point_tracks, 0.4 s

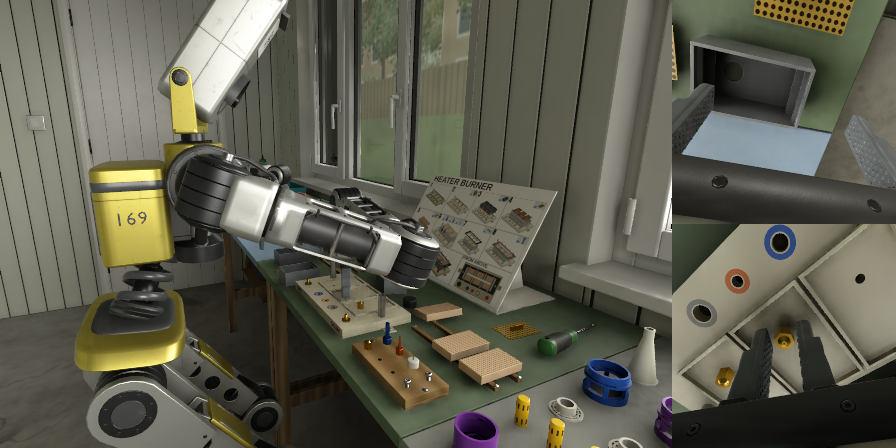R 24 153 910, 1 97 23, 2 -23 97, 22. L -169 59 1197, 1 97 23, -91 10 -40, 110. Base. Camera 398, -1 -97 -23
0: (345.2, 239.1, 0.882)
1: (345.3, 292.1, 0.889)
2: (345.1, 285.1, 0.930)
10: (278.7, 203.8, 1.169)
11: (259.3, 244.7, 1.172)
12: (300.2, 239.6, 1.223)
base: (0.000, 0.000, 0.000)

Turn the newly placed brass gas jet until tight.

0: (345.3, 239.1, 0.882)
1: (352.6, 290.6, 0.898)
2: (337.9, 286.5, 0.922)
